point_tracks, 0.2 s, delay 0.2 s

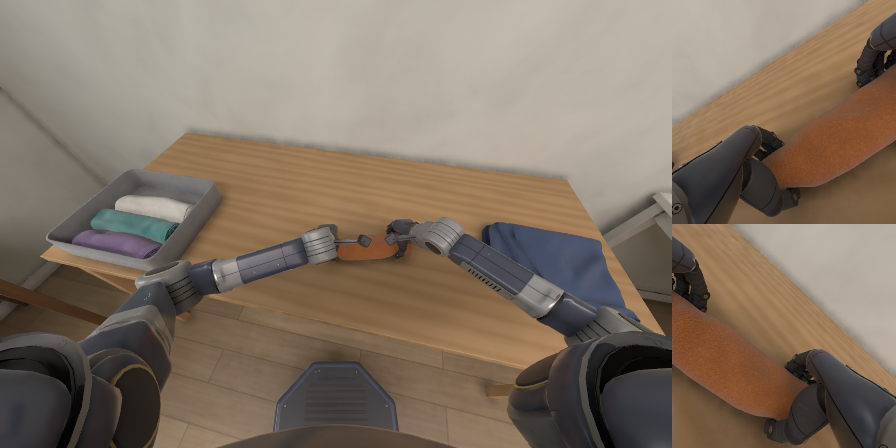R 187 66 720, -9 61 79, -13 -79 60, 65, tips 15 7 124, 21 87 125, 4 87 125, -12 87 122, -28 89 109. L -8 80 708, 9 60 79, 3 79 -61, 46, tips 15 -18 124, 21 -79 126, 4 -79 125, -12 -75 122, -28 -76 109. Base. Head 0 52. Camera 1426, 0 -62 -79
0: (405.5, 220.4, 0.626)
1: (397.0, 255.1, 0.695)
2: (389.3, 232.9, 0.746)
3: (0.015, 0.007, 0.124)
4: (0.021, 0.087, 0.125)
5: (0.004, 0.087, 0.125)
6: (-0.012, 0.087, 0.122)
7: (-0.028, 0.089, 0.109)
10: (328.3, 225.7, 0.613)
11: (332.7, 257.5, 0.688)
12: (332.2, 239.5, 0.728)
13: (0.015, -0.018, 0.124)
14: (0.021, -0.079, 0.126)
15: (0.004, -0.079, 0.125)
16: (-0.012, -0.075, 0.122)
17: (-0.028, -0.076, 0.109)
base: (0.000, 0.000, 0.000)
head: (-0.002, 0.902)

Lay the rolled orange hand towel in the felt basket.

0: (405.5, 220.4, 0.626)
1: (395.6, 251.1, 0.704)
2: (390.6, 236.4, 0.737)
3: (0.017, 0.030, 0.122)
4: (0.021, 0.075, 0.125)
5: (0.004, 0.080, 0.125)
6: (-0.012, 0.080, 0.122)
7: (-0.027, 0.082, 0.109)
10: (328.5, 225.8, 0.612)
11: (332.9, 258.3, 0.686)
12: (332.4, 238.6, 0.730)
13: (0.015, -0.014, 0.125)
16: (-0.012, -0.080, 0.122)
17: (-0.028, -0.082, 0.109)
head: (0.000, 0.902)
